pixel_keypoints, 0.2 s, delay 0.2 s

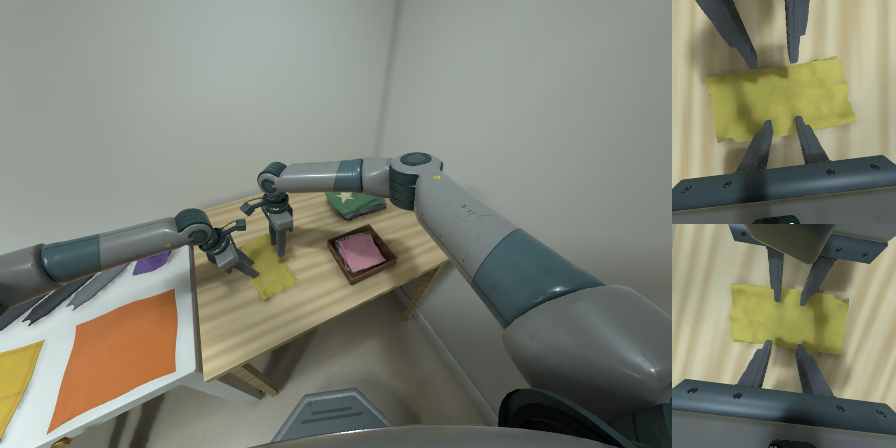R -194 76 745, -15 74 65, -55 -61 57, 42. L -278 148 741, 23 54 81, 55 61 -57, 40. Base. Camera 664, 0 -68 -73

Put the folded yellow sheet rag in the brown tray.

R440492500 L395541504420575503414555503 B500500500
